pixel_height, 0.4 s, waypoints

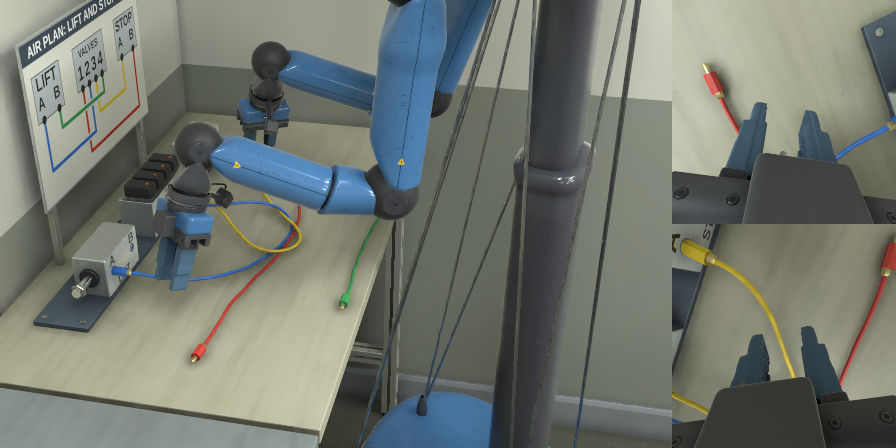R -164 826 1752, -17 95 25, 92 6 39, 32. L -269 824 1264, -24 95 -22, -67 0 74, 32. Base. Camera 925, 0 50 87, 100 0 0

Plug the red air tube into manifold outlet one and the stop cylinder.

R290142083503551495500 L193299084500448500500
